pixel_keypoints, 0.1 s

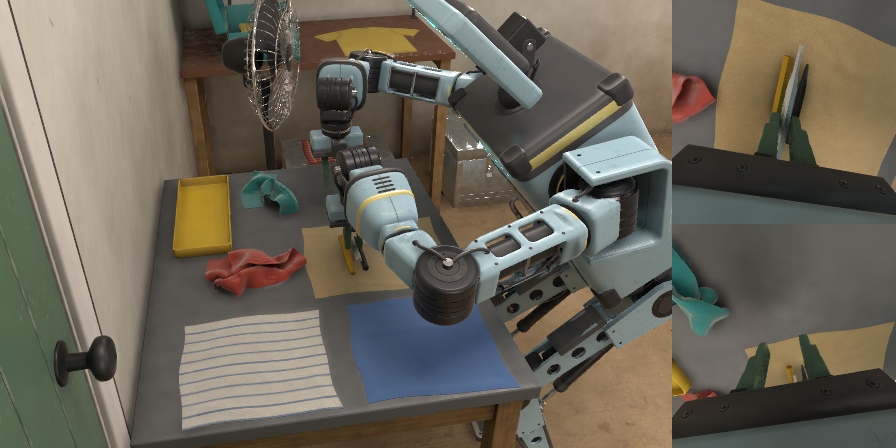R 4 -99 1475, 3 85 53, 99 -11 13, 40. L 36 37 1344, -3 69 72, 98 -11 14, 14. Base. Camera 1554, -2 -85 -53

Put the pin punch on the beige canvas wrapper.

R499362500 L519465502523526501509528502 B500500500
